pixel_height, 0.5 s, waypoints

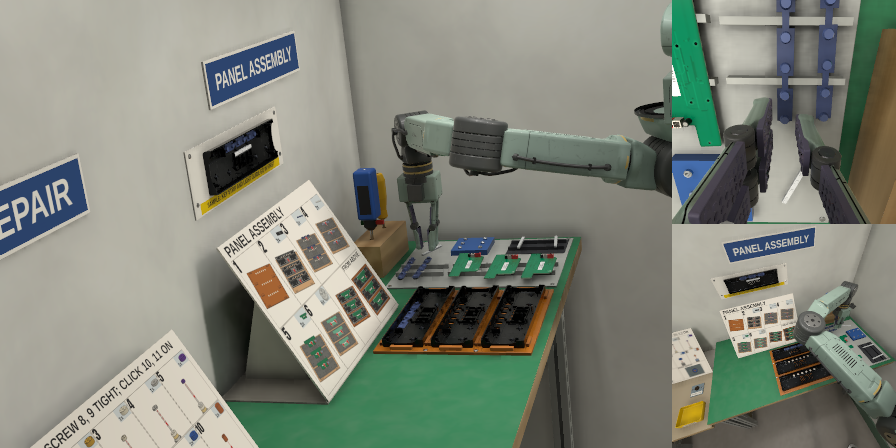R 112 639 2101, 0 100 0, -95 0 32, 18. Base. Camera 694, -3 27 96, 99 13 0

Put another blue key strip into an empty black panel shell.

R425242047501500500503 B500500500
